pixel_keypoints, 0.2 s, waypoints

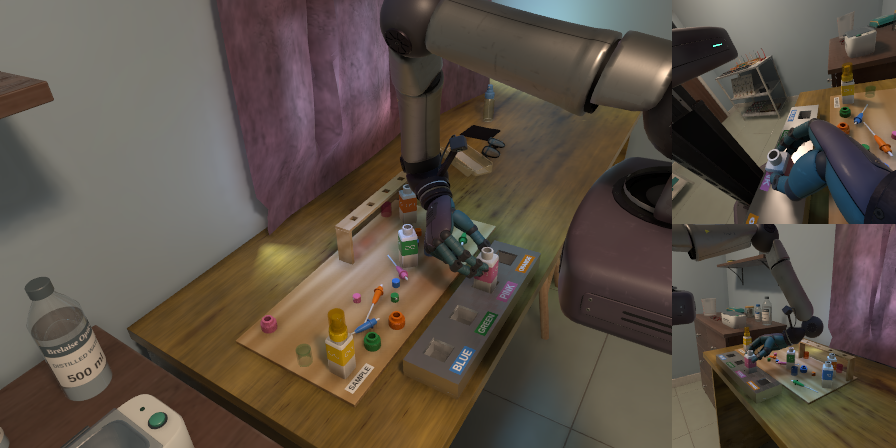R 252 64 877, 72 68 -13, -58 49 -65, 27, tips 15 24 124, 23 66 125, 6 66 125, -10 43 56, -22 42 51. Base. Camera 635, -9 -84 -54

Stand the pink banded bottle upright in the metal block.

R593492507648555502641570513t501514496i499493498m500493497r500500500l500500500
